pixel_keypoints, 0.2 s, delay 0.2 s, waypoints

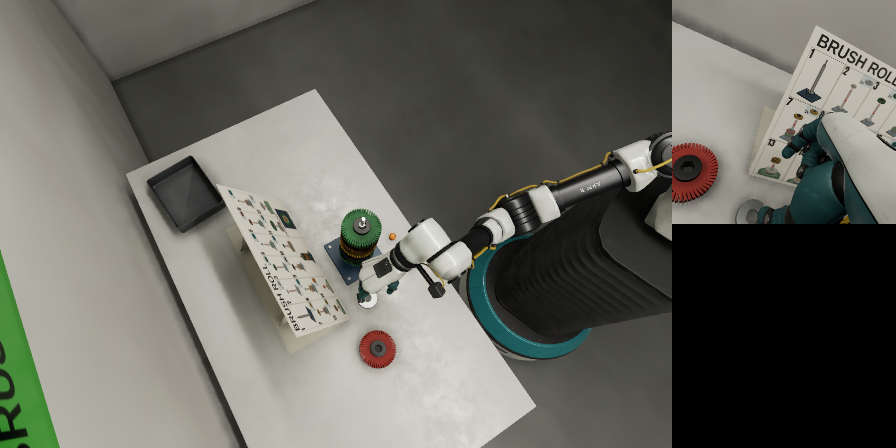R 97 172 963, 2 51 86, -95 27 -14, 37, tips 15 11 125, 15 82 126, 6 44 74, -10 40 66, -21 39 59. Base. Camera 1145, 2 -37 -93

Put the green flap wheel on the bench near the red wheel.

R539517425547558425528566426t501507499i501491499m500500499r500500500l500501499 B500500500
